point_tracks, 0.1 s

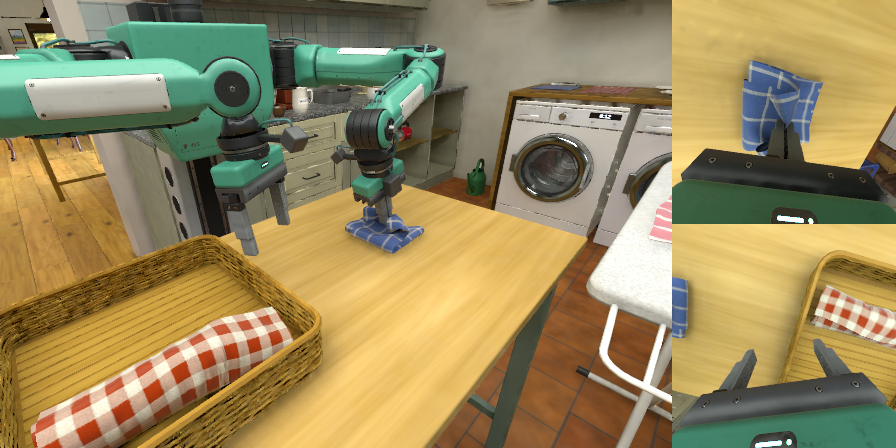R -106 11 522, 14 89 44, -37 46 -81, 85. L 110 -15 744, 23 76 60, 70 -56 44, 2. Base. Camera 380, -3 -89 -46
0: (246.8, 154.6, 0.469)
1: (283.2, 215.3, 0.564)
2: (247.0, 247.9, 0.480)
10: (376.1, 169.6, 0.671)
11: (388.0, 213.5, 0.749)
12: (381.5, 219.1, 0.739)
base: (0.000, 0.000, 0.000)

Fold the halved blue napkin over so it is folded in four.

0: (263.0, 150.0, 0.490)
1: (296.5, 210.6, 0.583)
2: (256.2, 238.9, 0.503)
10: (378.3, 176.9, 0.684)
11: (390.7, 218.5, 0.762)
12: (385.1, 223.7, 0.754)
